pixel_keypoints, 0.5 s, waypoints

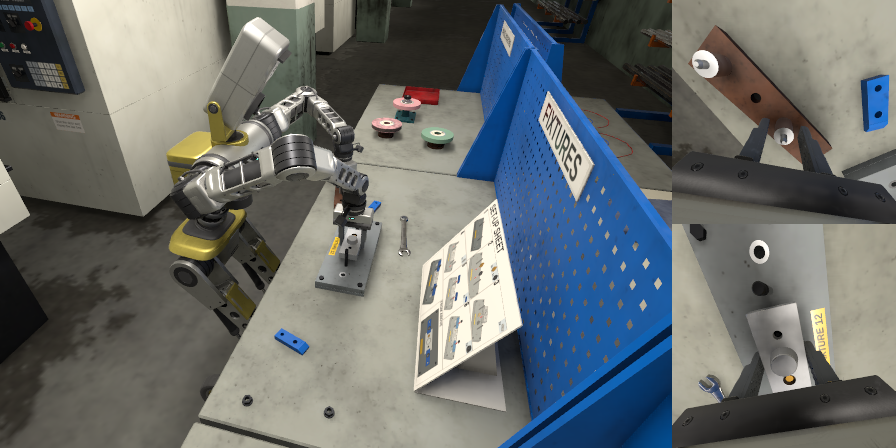R 49 57 1197, -1 81 58, -97 -15 19, 54. L 24 -137 1475, -2 81 58, 52 51 -69, 41. Base. Camera 797, 2 -81 -59

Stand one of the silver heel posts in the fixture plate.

R517477501529530499501523502 L506401500507446510504442491
